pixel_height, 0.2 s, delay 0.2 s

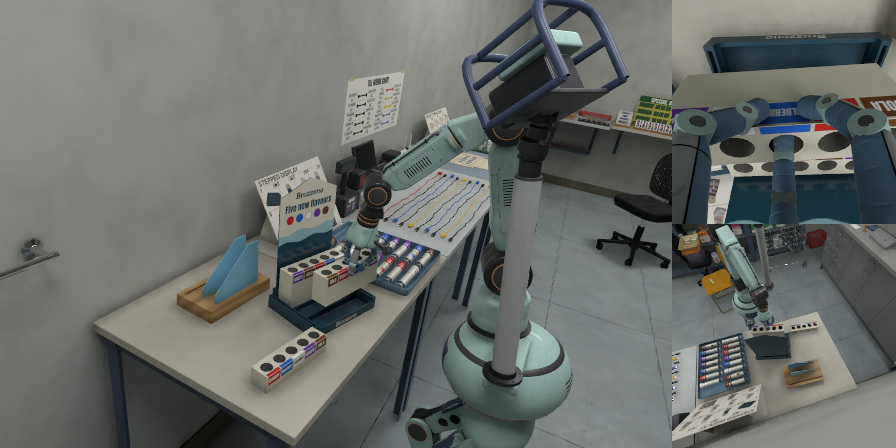R 122 678 1208, -13 99 11, -96 -10 -25, 21, tips 0 -22 147, 20 9 147, -10 6 149. Base. Camera 853, 4 41 91, 99 -11 0

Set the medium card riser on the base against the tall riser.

R352266175500500500485t500502499i497501499m510495495 B502472500
